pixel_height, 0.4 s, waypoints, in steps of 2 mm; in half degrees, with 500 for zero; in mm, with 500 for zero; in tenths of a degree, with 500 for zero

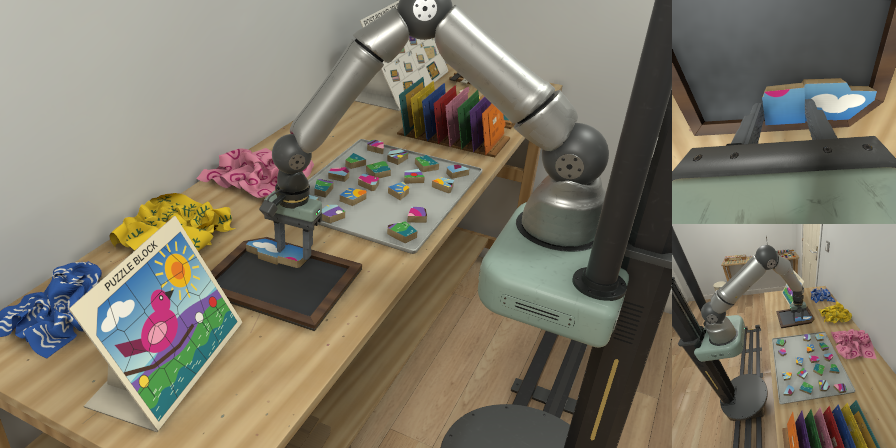R -80 815 1193, 0 100 0, -91 0 42, 51. Base. Camera 1651, 1 53 85, 100 -1 0

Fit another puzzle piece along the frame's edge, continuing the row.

R293248418500501500515 B500501500
